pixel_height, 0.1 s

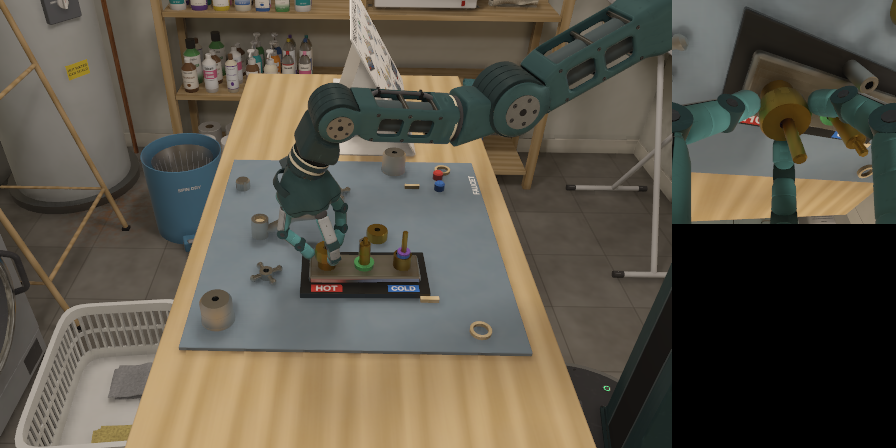R -11 610 750, 24 97 -2, 96 -24 -12, 38, tips 0 -29 151, 25 14 152, -22 13 152. Base. Camera 680, 0 60 80, 100 -1 0

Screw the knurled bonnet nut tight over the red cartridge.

R325248070500509500482t500509497i485491493m513492493 B500500500
